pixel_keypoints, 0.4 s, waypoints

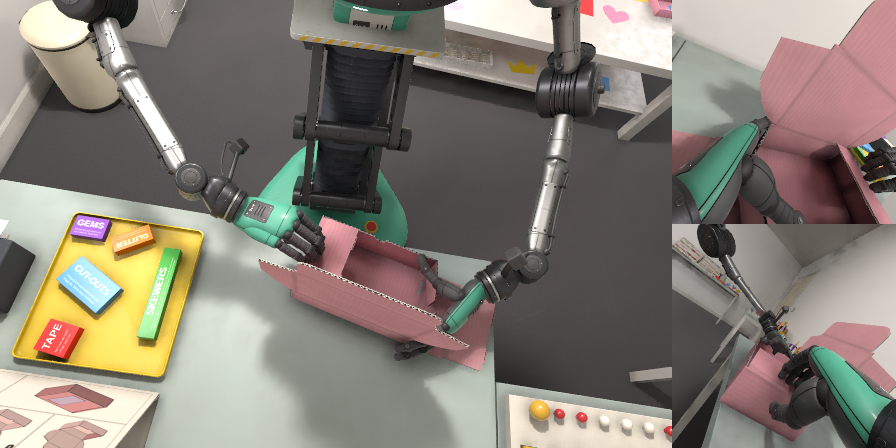R -53 36 742, 47 56 68, 80 5 -59, 34, tips 15 22 125, 21 72 126, 4 71 125, -12 72 122, -27 74 109. L 123 140 737, -92 -13 38, 25 -92 30, 96, tips 18 37 105, 24 -129 110, 4 -141 113, -16 -136 106, -35 -120 90. Base. Camera 1524, 10 -42 -90

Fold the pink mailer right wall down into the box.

R444476496462529506489537509t500500500i500500500m500502502l500500500 L634635509573569509560662507t492499500i500501501m500500500r500500500l497500500
